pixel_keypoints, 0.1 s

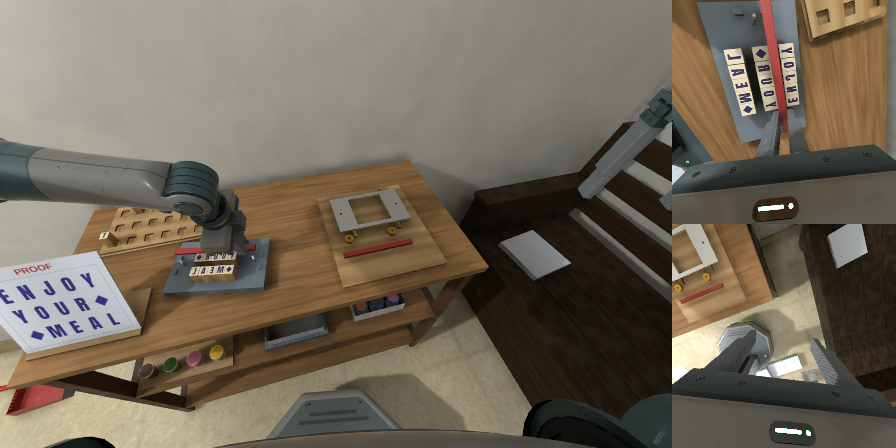R 450 -46 385, 0 65 76, 97 18 -15, 102. L -235 57 637, -2 44 90, -7 -90 44, 13. Base. Camera 589, 0 -65 -76

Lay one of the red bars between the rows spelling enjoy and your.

R871340501 L391491525408526506407540506 B500500500
